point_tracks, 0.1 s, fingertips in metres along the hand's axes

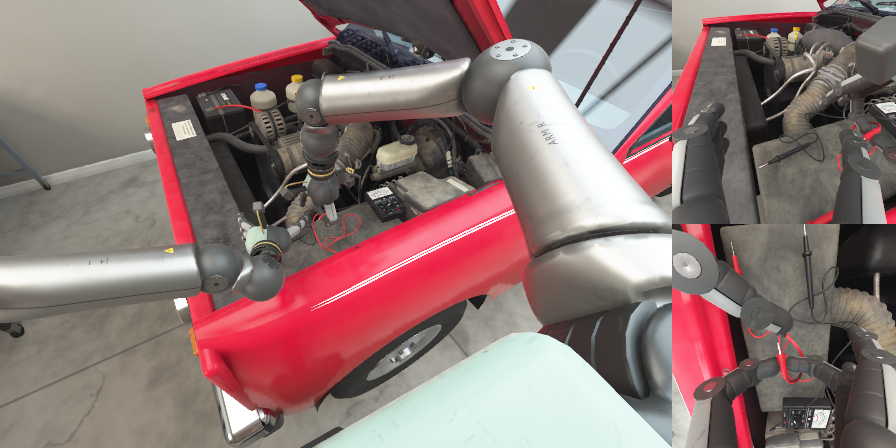R -33 -15 731, -1 67 75, -49 -65 58, 4, tips 0 -13 128, 23 79 145, 0 9 130, -23 78 145. L -152 -3 686, -11 -40 91, 99 -10 8, 126, tips 0 76 145, 23 -74 147, 0 -74 147, -23 -74 147. Base. Head -25 48. Camera 1647, 0 -67 -74
0: (320.8, 181.1, 0.641)
1: (324.2, 220.1, 0.724)
2: (320.0, 214.1, 0.738)
3 thumb: (0.000, -0.013, 0.128)
4 index: (0.023, 0.079, 0.145)
5 middle: (0.000, 0.009, 0.130)
6 ring: (-0.023, 0.078, 0.145)
10: (267.5, 245.1, 0.577)
11: (302.7, 218.8, 0.691)
12: (242.0, 224.5, 0.680)
13 thumb: (0.000, 0.076, 0.145)
14 index: (0.023, -0.074, 0.147)
15 middle: (0.000, -0.074, 0.147)
16 ring: (-0.023, -0.074, 0.147)
base: (0.000, 0.000, 0.000)
head: (-0.437, 0.836)

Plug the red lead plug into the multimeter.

0: (320.8, 181.1, 0.641)
1: (323.9, 219.6, 0.725)
2: (320.4, 214.6, 0.736)
3 thumb: (0.000, -0.010, 0.127)
4 index: (0.023, 0.078, 0.145)
5 middle: (0.000, 0.002, 0.128)
10: (270.1, 244.5, 0.578)
11: (304.8, 218.3, 0.692)
12: (244.2, 224.1, 0.681)
